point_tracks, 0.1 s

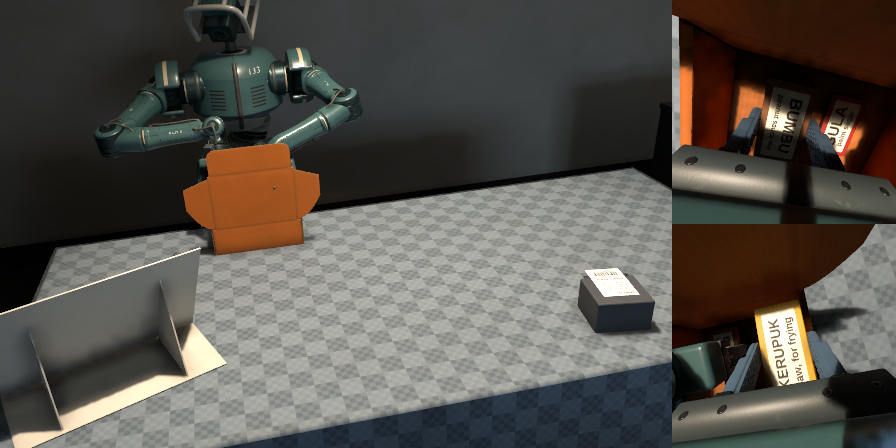R -321 -70 1838, 14 99 -7, -98 13 -13, 57. L -189 -1 1880, 8 95 31, -98 13 -13, 55. Base. Camera 853, -6 -90 -44
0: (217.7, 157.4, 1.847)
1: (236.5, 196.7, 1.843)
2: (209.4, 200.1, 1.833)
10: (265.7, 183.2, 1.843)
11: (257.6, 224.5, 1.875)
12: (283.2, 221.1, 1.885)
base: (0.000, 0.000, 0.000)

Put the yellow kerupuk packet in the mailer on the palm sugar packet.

0: (217.7, 157.2, 1.847)
1: (235.9, 196.6, 1.842)
2: (210.1, 199.8, 1.833)
10: (266.3, 187.3, 1.849)
11: (259.1, 228.2, 1.882)
12: (282.9, 225.0, 1.891)
